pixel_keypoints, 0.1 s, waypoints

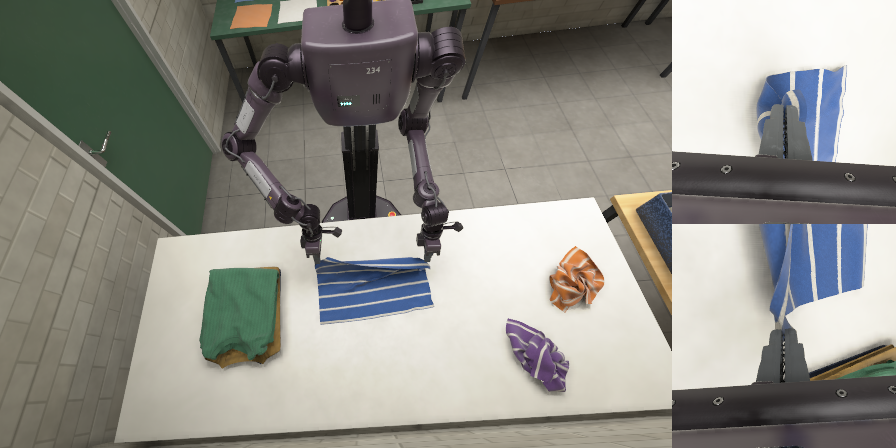R -68 131 1158, 8 73 68, -3 68 -73, 2. L 330 122 1145, 8 73 68, -3 68 -73, 1. Base. Camera 2014, -9 -45 -89

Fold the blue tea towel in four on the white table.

R476517501481549497480553504 L594514500590550504589547497 B500500500
